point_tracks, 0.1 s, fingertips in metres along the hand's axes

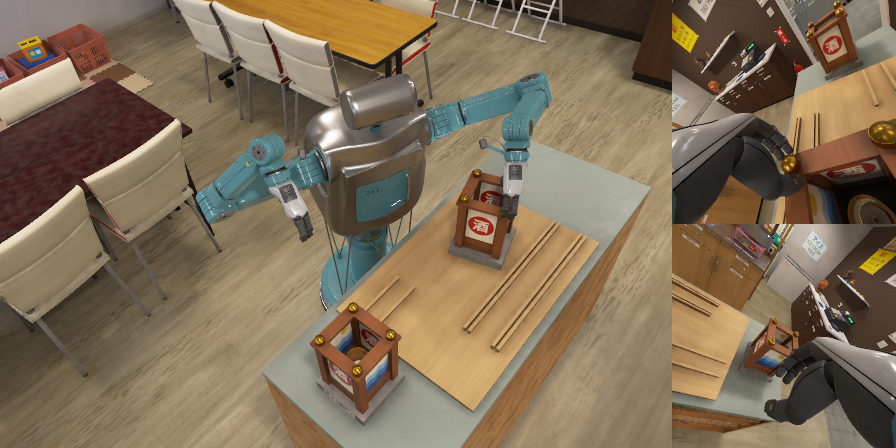R -89 13 1304, 10 68 72, 42 63 -65, 35, tips 15 22 124, 24 72 125, 7 71 125. L 477 -45 1424, 10 68 73, 10 -73 67, 32, tips 15 -23 124, 24 -70 125, 6 -71 125. Base. Camera 2101, -10 -68 -73
0: (292.6, 194.2, 1.217)
1: (296.3, 221.3, 1.321)
2: (304.2, 234.9, 1.286)
3 thumb: (0.015, 0.022, 0.124)
4 index: (0.024, 0.072, 0.125)
5 middle: (0.007, 0.071, 0.125)
10: (511.8, 174.8, 1.337)
11: (503.9, 200.2, 1.442)
12: (506.3, 213.5, 1.406)
13 thumb: (0.015, -0.023, 0.124)
14 index: (0.024, -0.070, 0.125)
15 middle: (0.006, -0.071, 0.125)
base: (0.000, 0.000, 0.000)

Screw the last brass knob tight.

0: (292.6, 194.3, 1.217)
1: (296.2, 221.4, 1.322)
2: (304.2, 235.0, 1.286)
4 index: (0.023, 0.072, 0.125)
10: (511.5, 174.9, 1.336)
11: (499.3, 201.1, 1.441)
12: (510.3, 212.9, 1.407)
15 middle: (0.006, -0.072, 0.125)
